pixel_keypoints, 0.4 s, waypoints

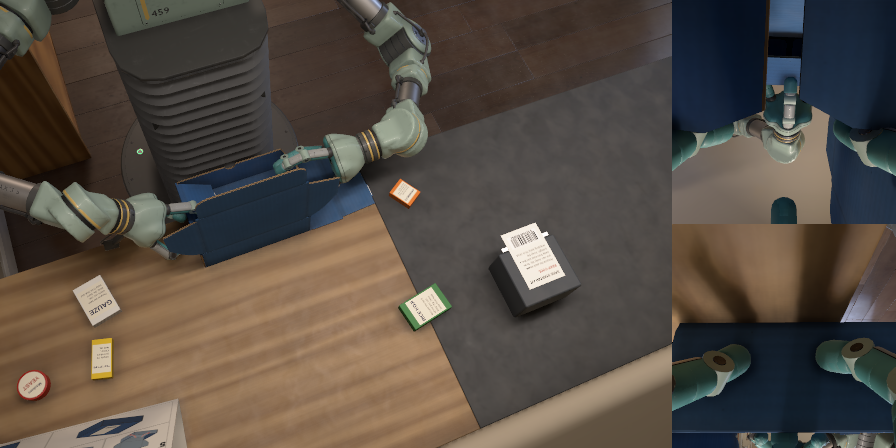R -275 2 1219, 56 9 83, 5 -100 7, 48, tips 0 -32 147, 30 14 147, -27 16 146. L -93 -86 1215, -93 37 -5, 35 91 21, 69, tips 0 43 147, 37 -22 148, -37 -21 147. Base. Camera 2024, 6 -39 -92

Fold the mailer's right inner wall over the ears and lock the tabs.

R322474491354519499359480504t500500500i498505500m508495498 L507401514458474513438395511t500503500i524504497m500500500 B500500500
